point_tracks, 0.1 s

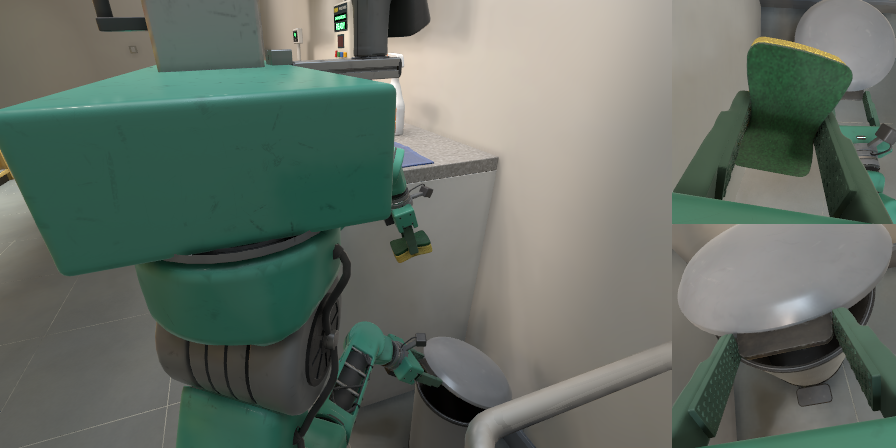R 241 380 908, 74 45 50, 32 42 -85, 75. L 195 57 910, 33 79 51, 12 50 -86, 49. Base. Camera 1209, -3 -89 -46
0: (397.6, 356.5, 0.848)
1: (417.9, 354.9, 0.948)
2: (437.8, 383.1, 0.868)
10: (398.6, 207.3, 0.849)
11: (413.7, 252.2, 0.881)
12: (405.8, 237.6, 0.940)
base: (0.000, 0.000, 0.000)

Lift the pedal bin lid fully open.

0: (409.9, 337.4, 0.833)
1: (429.1, 340.6, 0.930)
2: (447.8, 365.2, 0.857)
10: (398.6, 207.3, 0.849)
11: (413.5, 252.0, 0.882)
12: (405.9, 237.9, 0.938)
